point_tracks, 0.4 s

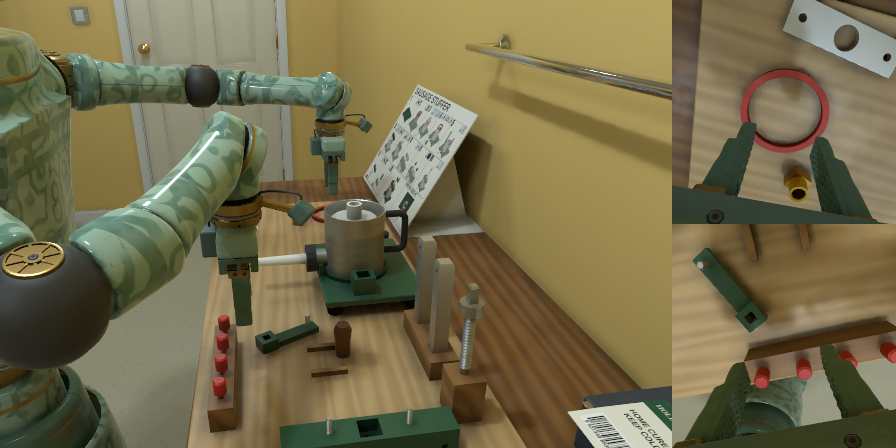R -124 104 704, 1 92 40, 16 39 -91, 59. L -11 -89 1214, 1 92 40, 16 39 -91, 46. Base. Camera 485, -1 -92 -39
0: (235.5, 218.4, 0.656)
1: (242.6, 286.2, 0.740)
2: (242.8, 317.4, 0.668)
10: (329.6, 133.2, 1.166)
11: (332.3, 189.2, 1.184)
12: (327.9, 179.9, 1.244)
base: (0.000, 0.000, 0.000)

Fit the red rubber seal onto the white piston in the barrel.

0: (235.5, 218.5, 0.656)
1: (242.7, 286.3, 0.740)
2: (242.9, 317.4, 0.668)
10: (330.3, 149.0, 1.180)
11: (332.8, 204.2, 1.198)
12: (328.7, 194.2, 1.258)
